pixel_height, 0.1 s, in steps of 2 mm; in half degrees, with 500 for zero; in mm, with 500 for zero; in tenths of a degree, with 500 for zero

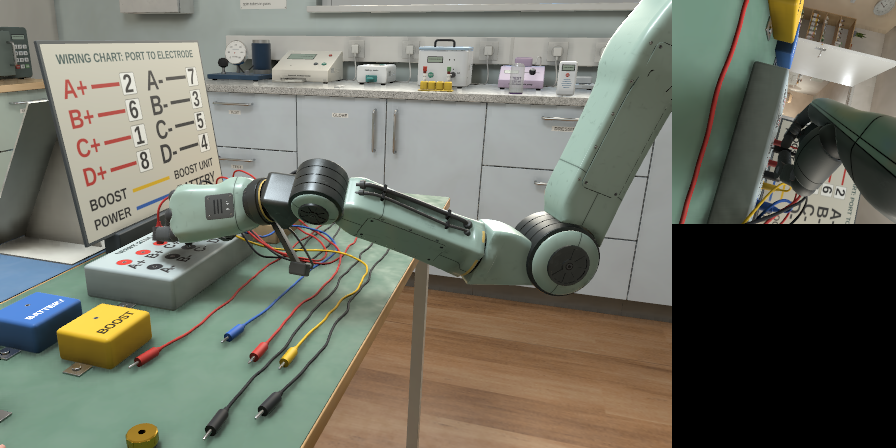R -231 291 864, -44 40 80, -89 -11 -44, 0, tips 21 44 129, 25 68 131, 8 54 76, -14 52 68. Base. Camera 1084, 0 30 95, 100 -1 0

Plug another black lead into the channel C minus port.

R187239390500500499500t504517491i502483490m500500500r500500500 B500500500
